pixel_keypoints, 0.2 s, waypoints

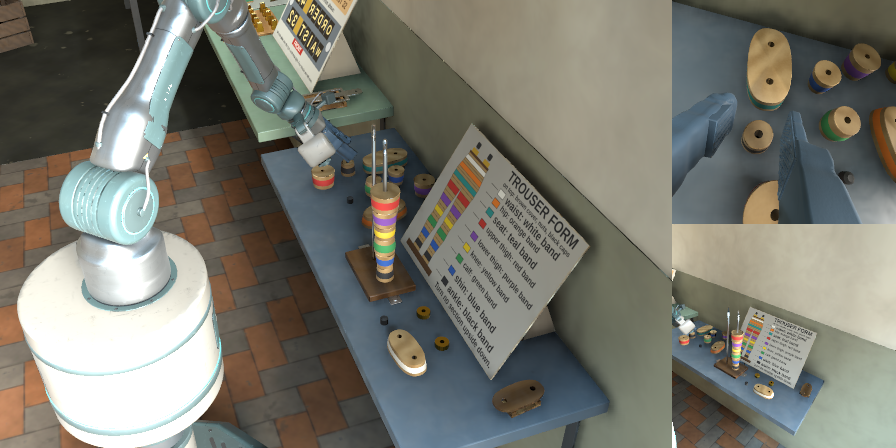R 31 -168 1831, 70 51 50, 18 55 -82, 43. Base. Camera 1041, -4 -80 -60

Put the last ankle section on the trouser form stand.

R479359505511393505516411505 B500500500
